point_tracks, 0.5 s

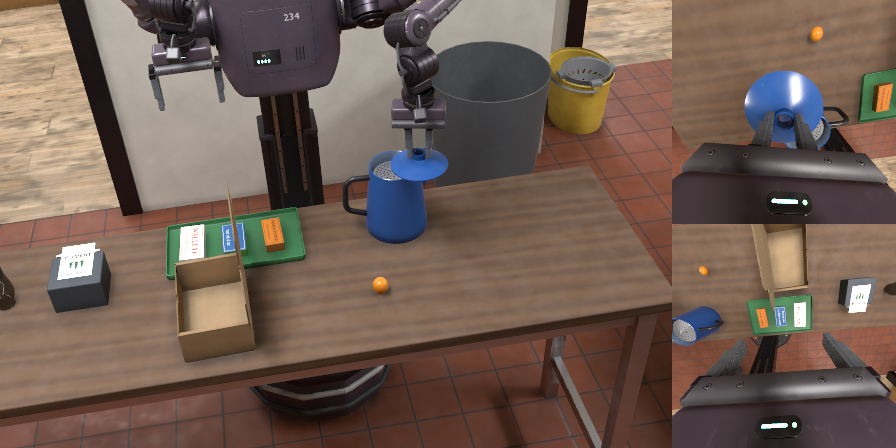R -292 -252 1686, 7 77 63, -99 15 -7, 110. L 180 -157 1809, 7 78 63, -99 -2 14, 28. Base. Camera 1310, -7 -77 -63
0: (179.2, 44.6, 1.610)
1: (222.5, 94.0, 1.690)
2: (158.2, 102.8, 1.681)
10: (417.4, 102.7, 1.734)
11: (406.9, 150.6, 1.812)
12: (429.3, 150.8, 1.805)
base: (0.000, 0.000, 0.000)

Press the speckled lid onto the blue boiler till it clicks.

0: (179.1, 44.5, 1.610)
1: (222.5, 94.0, 1.690)
2: (158.2, 102.8, 1.681)
10: (392.9, 86.7, 1.805)
11: (389.7, 133.3, 1.882)
12: (398.7, 133.4, 1.879)
